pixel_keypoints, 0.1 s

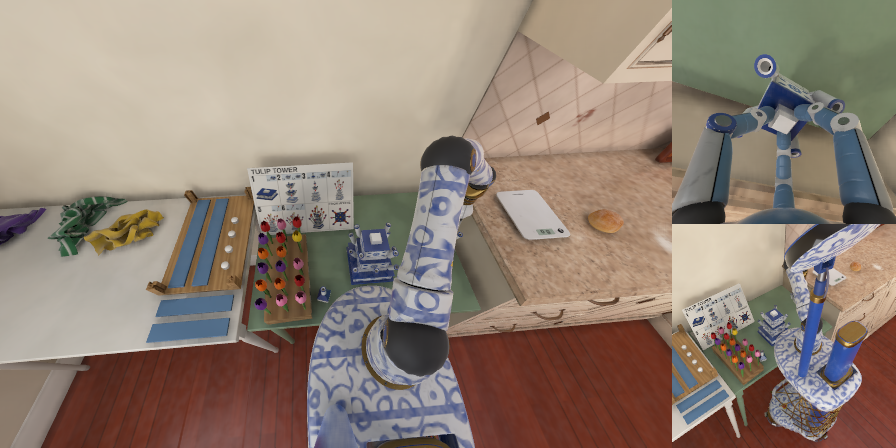R 438 -2 882, 0 56 83, 7 -83 56, 25, tips 0 -20 145, 20 11 146, -17 10 145. Base. Camera 867, 0 -57 -82

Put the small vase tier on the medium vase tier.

R623468494610502499608493490t500511495i484491492m514494493
